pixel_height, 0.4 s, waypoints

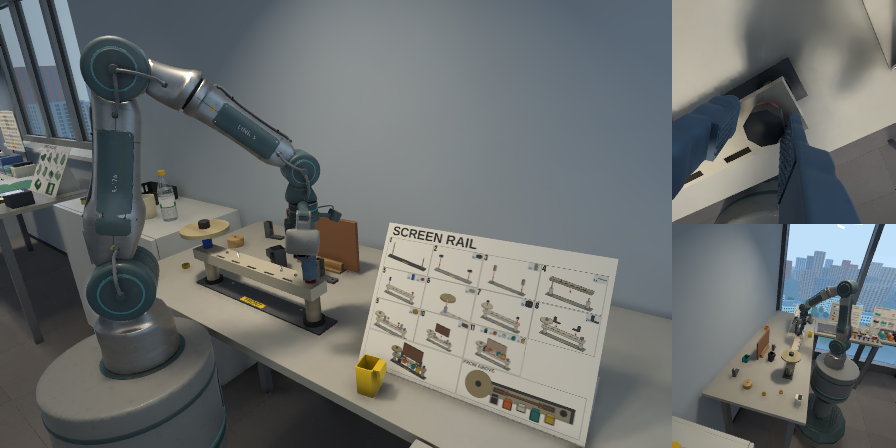R -91 444 912, 0 100 0, 9 0 -100, 40. Base. Camera 588, -2 34 94, 100 7 0

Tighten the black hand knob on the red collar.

R306273144500538500482 B500500500
